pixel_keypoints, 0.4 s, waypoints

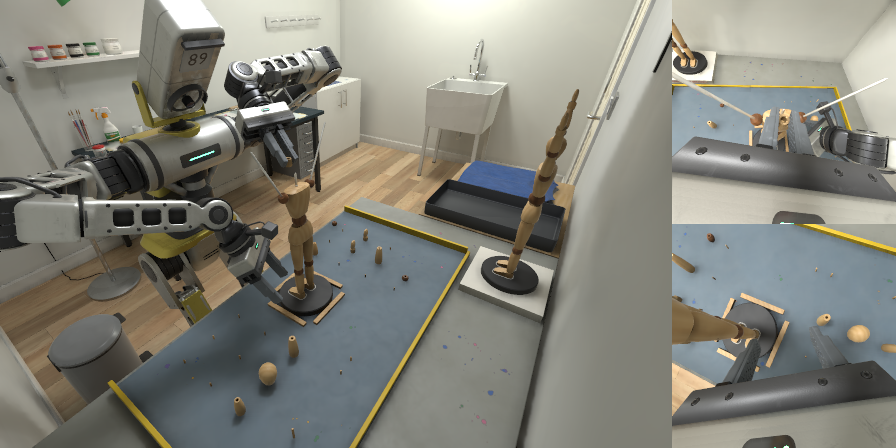R -125 131 712, 51 72 47, -1 55 -83, 69. L -99 -135 671, 51 84 -17, -77 36 -53, 14. Base. Camera 643, -2 -83 -55

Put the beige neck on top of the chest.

R407532500445568500439611500 L426335491449406497458402486 B500500500
